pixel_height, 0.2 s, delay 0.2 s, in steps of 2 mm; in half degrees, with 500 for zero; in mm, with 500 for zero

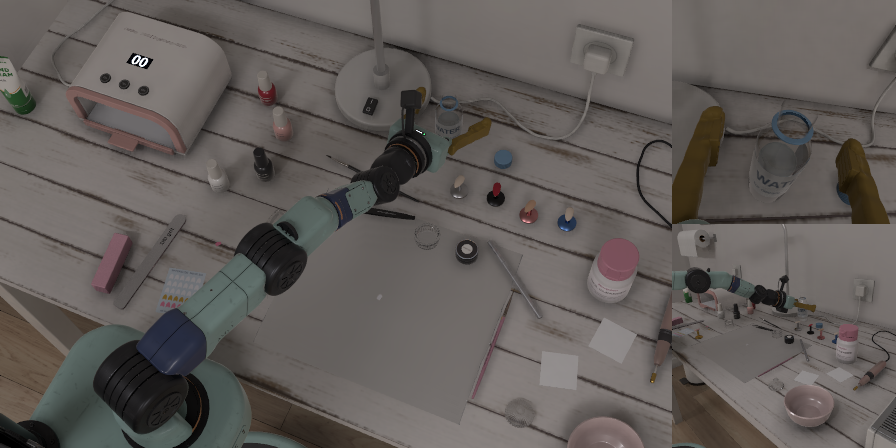R 59 1176 808, 52 37 77, 83 0 -56, 100. Camera 1995, -9 88 47, 99 10 0

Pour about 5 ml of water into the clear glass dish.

R450112409500500500463
